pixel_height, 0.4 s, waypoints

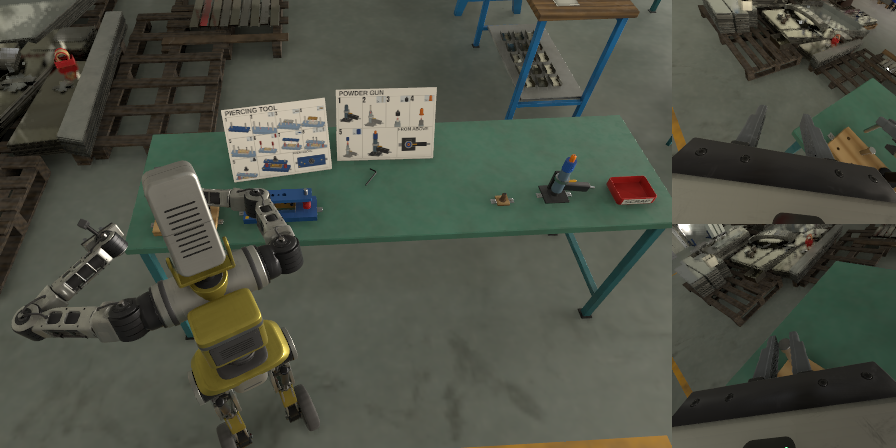R -689 1350 1211, -64 51 57, 66 0 75, 17. L -797 1272 944, -65 53 55, 64 0 76, 48. Base. Camera 1518, -1 79 61, 100 1 0

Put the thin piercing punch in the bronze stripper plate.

R159192190475469524483 L094235246 B500500500
